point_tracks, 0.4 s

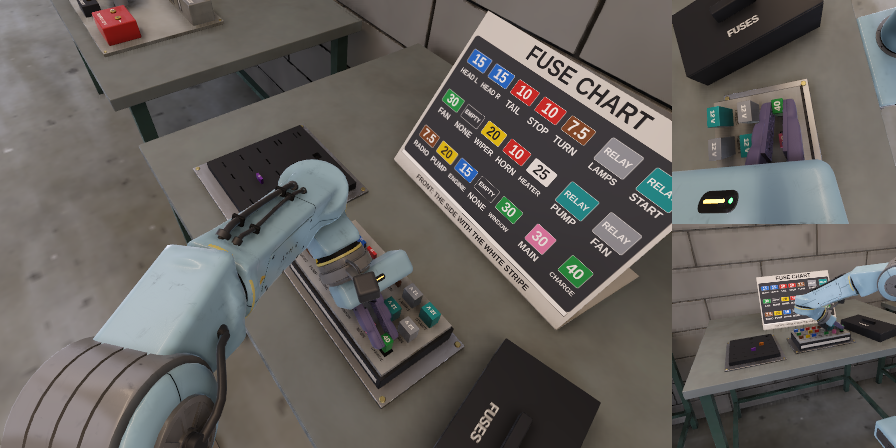R 55 143 552, 44 90 6, -83 43 -36, 11. Base. Camera 585, 2 -63 -78
0: (337.1, 251.4, 0.544)
1: (387.7, 329.1, 0.557)
2: (368.5, 341.6, 0.546)
base: (0.000, 0.000, 0.000)

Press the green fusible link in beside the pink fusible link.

0: (337.6, 256.0, 0.551)
1: (386.2, 333.5, 0.563)
2: (370.0, 344.2, 0.554)
